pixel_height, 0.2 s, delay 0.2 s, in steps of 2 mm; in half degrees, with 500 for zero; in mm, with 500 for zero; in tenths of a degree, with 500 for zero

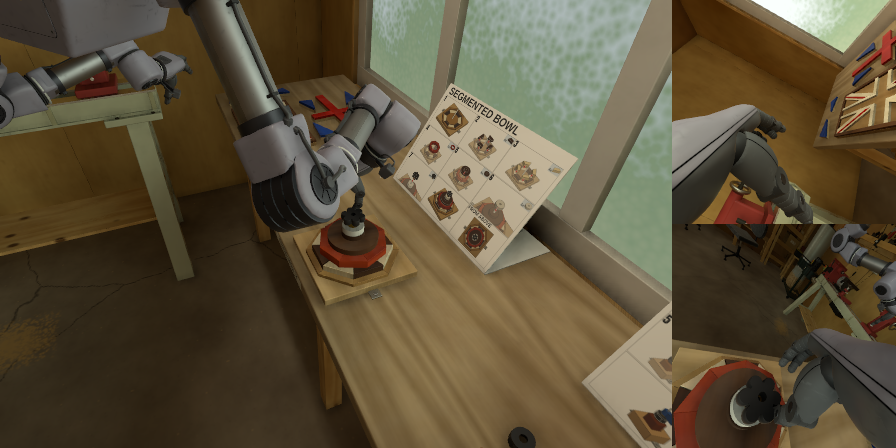R 6 555 716, 0 100 1, -99 0 13, 53, tips 7 16 124, 24 84 126, 5 84 125, -11 40 66, -27 37 59. L -467 457 1186, -25 77 58, -37 48 -80, 96, tips 15 12 123, 26 -105 124, 5 -106 125, -16 -106 122, -40 -102 103. Base. Camera 1461, 0 64 77, 100 1 0

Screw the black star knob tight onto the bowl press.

R346216453499484500513t506486500i500500500m500500500r500501499l500500500 L176084502500500500500 B500500500
